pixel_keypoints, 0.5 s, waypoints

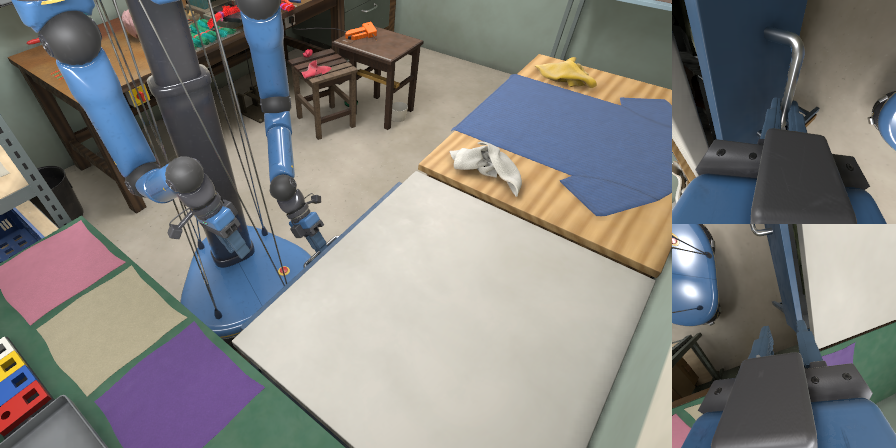R -234 58 1035, 35 71 61, 70 23 -68, 36. L -40 80 1305, 50 82 29, -59 7 80, 12. Base. Camera 1047, -3 -69 -72

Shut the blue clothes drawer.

R376481500396531500409541500 L469493496489542490492542497 B500500500
